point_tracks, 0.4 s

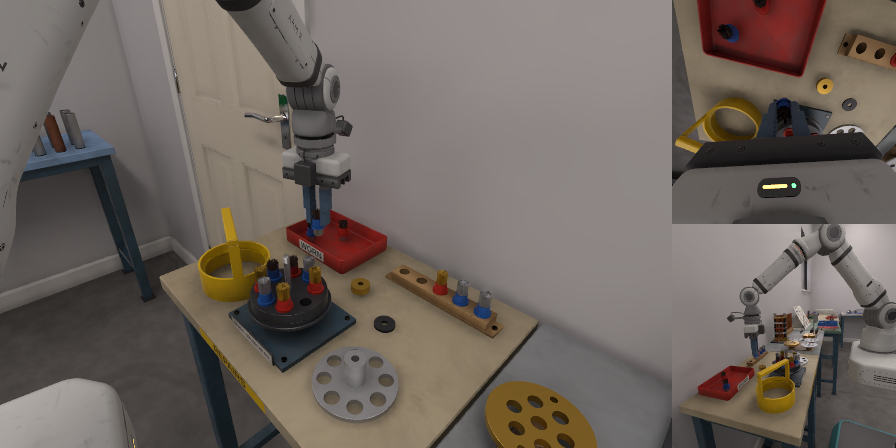R -33 -13 684, 1 88 47, 87 22 -43, 19. Base. Camera 1243, -1 -88 -47
0: (314.6, 152.1, 0.627)
1: (308.3, 213.7, 0.692)
2: (326.3, 218.1, 0.675)
base: (0.000, 0.000, 0.000)

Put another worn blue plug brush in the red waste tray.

0: (321.4, 170.3, 0.724)
1: (316.0, 223.5, 0.787)
2: (330.5, 225.9, 0.776)
